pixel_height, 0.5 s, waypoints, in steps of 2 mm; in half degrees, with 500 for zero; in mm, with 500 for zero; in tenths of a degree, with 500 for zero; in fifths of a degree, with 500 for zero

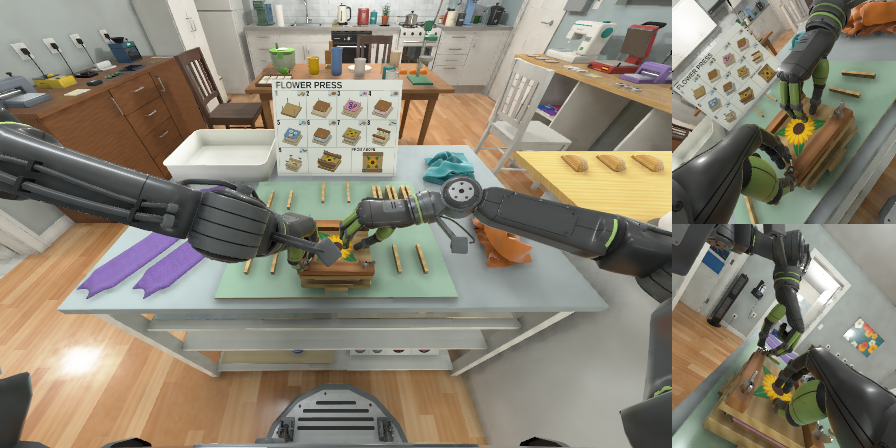R 36 378 307, -50 87 1, -87 -50 1, 12, tips 15 33 125, 24 61 125, 6 60 126, -10 40 66, -21 39 60. L -63 366 257, 0 100 0, -32 0 -95, 14, tips 15 -32 124, 23 -61 125, 6 -61 126, -10 -41 66, -22 -39 59. Base. Head 0 46. Camera 1258, 0 72 70, 100 0 0

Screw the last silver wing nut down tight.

R352244439500500500507t499493501r500500500l500500500 L303258447500511500486t499496499i500502499m500500500r500500500l501500499 B500500500 E500500
